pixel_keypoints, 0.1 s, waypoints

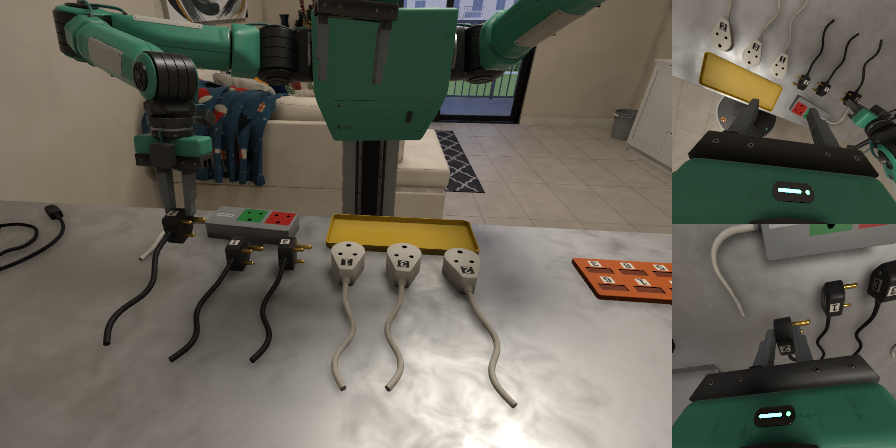R -267 -28 653, -4 94 34, 99 8 -11, 25. L 21 -222 562, -7 93 37, -98 0 -19, 72. Camera 409, -1 -87 -50

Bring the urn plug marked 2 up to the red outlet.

R354349431354456461365460459 L512157562472277507527294539
